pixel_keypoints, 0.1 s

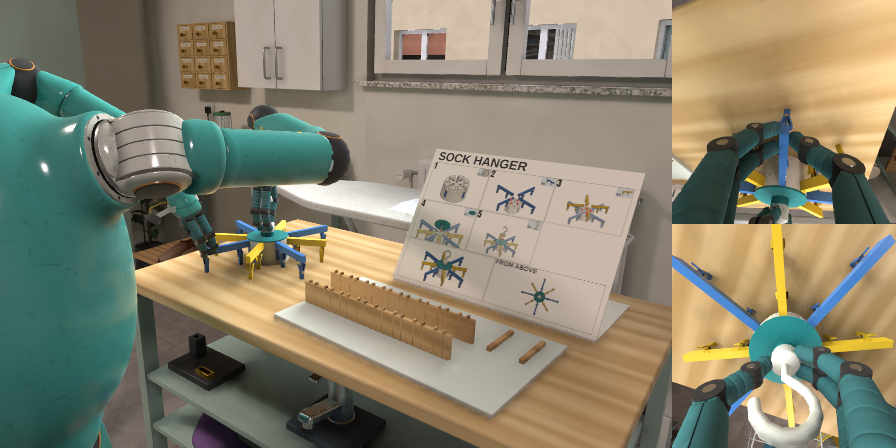R -160 -4 1292, -1 96 29, -21 29 -93, 22, tips 0 -20 145, 12 19 146, -12 19 146. L -287 54 1216, 32 86 40, -56 -16 81, 6, tips 0 12 145, 12 -11 147, -12 -11 146. Base. Camera 453, 0 -96 -28

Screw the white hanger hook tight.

R431422500436494493428499507t500524489i500481493m500481493 L346464500368533498371536502t500496498i500503499m500505498 B500500500
